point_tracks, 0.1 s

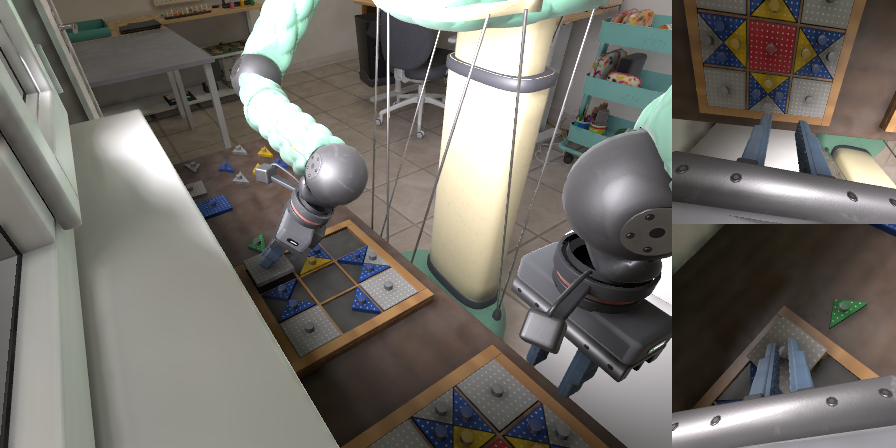R -116 56 672, -56 61 56, 12 -61 78, 12. L 221 145 397, 7 79 61, -42 -53 74, 28. Base. Camera 502, -7 -79 -60
0: (303.7, 212.3, 0.605)
1: (264.9, 262.3, 0.660)
2: (269.7, 249.8, 0.684)
10: (592.9, 284.1, 0.324)
11: (534.2, 348.5, 0.414)
12: (574.2, 386.8, 0.379)
base: (0.000, 0.000, 0.000)

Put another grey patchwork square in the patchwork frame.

0: (304.1, 213.7, 0.606)
1: (266.2, 261.3, 0.665)
2: (269.3, 253.2, 0.681)
10: (593.8, 285.2, 0.323)
11: (534.8, 349.4, 0.414)
12: (574.9, 387.8, 0.379)
